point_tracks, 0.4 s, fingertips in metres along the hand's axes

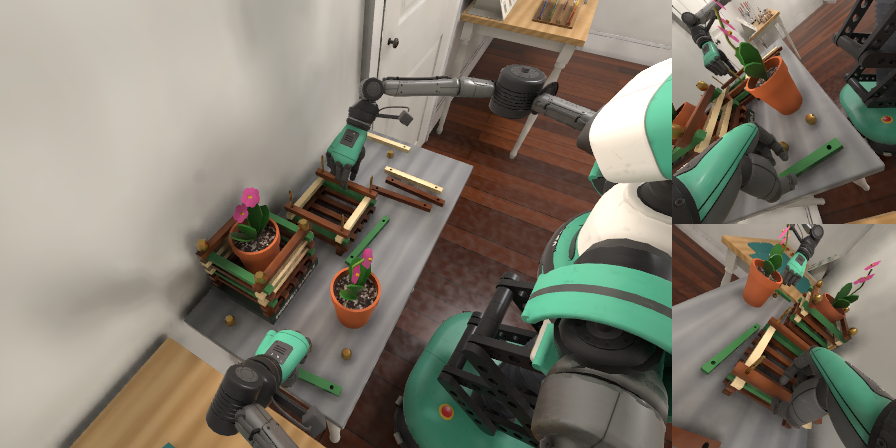R 33 -110 872, -2 61 79, -53 66 -53, 11, tips 15 28 124, 15 66 125, 7 43 72, -10 41 64, -22 40 58. L -72 270 642, 0 62 79, -39 73 -57, 11, tips 15 -29 124, 15 -65 125, 6 -43 74, -10 -40 66, -21 -39 60. Base. Camera 1514, 0 -61 -79
0: (350.5, 142.1, 0.777)
1: (351.0, 176.1, 0.880)
2: (344.8, 183.5, 0.864)
3 thumb: (0.015, 0.028, 0.124)
4 index: (0.015, 0.066, 0.125)
5 middle: (0.007, 0.043, 0.072)
6 ring: (-0.010, 0.041, 0.064)
7 little: (-0.022, 0.040, 0.058)
10: (289.3, 345.5, 0.548)
11: (292.5, 375.1, 0.633)
12: (299.9, 359.4, 0.651)
13 thumb: (0.015, -0.029, 0.124)
14 index: (0.015, -0.065, 0.125)
15 middle: (0.006, -0.043, 0.074)
16 ring: (-0.010, -0.040, 0.066)
17 little: (-0.021, -0.039, 0.060)
base: (0.000, 0.000, 0.000)

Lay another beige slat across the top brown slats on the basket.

0: (369.1, 130.9, 0.776)
1: (367.6, 166.3, 0.879)
2: (361.8, 173.5, 0.862)
4 index: (0.015, 0.065, 0.125)
5 middle: (0.006, 0.043, 0.074)
6 ring: (-0.010, 0.041, 0.065)
10: (289.5, 345.7, 0.548)
11: (292.6, 375.4, 0.633)
12: (300.1, 359.4, 0.651)
13 thumb: (0.015, -0.028, 0.125)
15 middle: (0.006, -0.044, 0.074)
17 little: (-0.021, -0.039, 0.059)
